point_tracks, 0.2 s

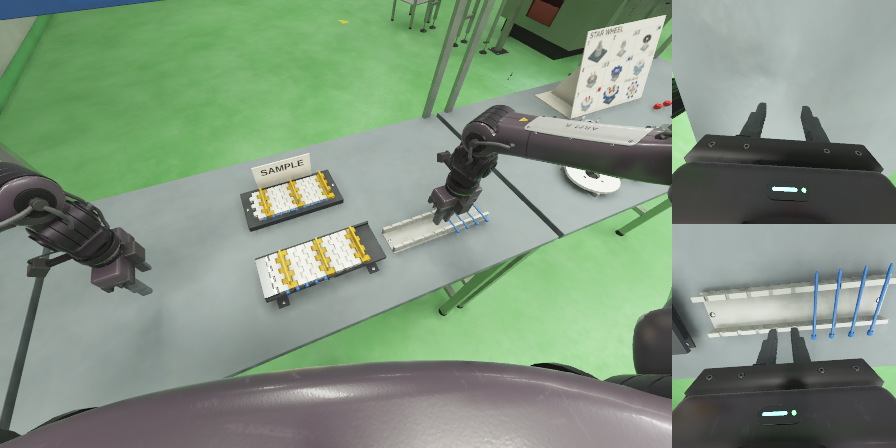R 288 -15 725, 0 56 83, 93 -30 21, 19. L -423 121 588, 0 56 83, -40 -76 52, 50. Base. Camera 666, 0 -56 -83
0: (457.5, 187.8, 0.625)
1: (434.5, 219.6, 0.720)
2: (446.6, 215.3, 0.729)
10: (104.8, 251.8, 0.489)
11: (142.9, 264.4, 0.606)
12: (143.8, 291.6, 0.570)
base: (0.000, 0.000, 0.000)

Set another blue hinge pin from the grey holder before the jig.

0: (468.9, 183.5, 0.646)
1: (445.2, 214.8, 0.742)
2: (456.9, 210.7, 0.750)
10: (104.8, 251.7, 0.489)
11: (142.9, 264.3, 0.606)
12: (143.8, 291.6, 0.570)
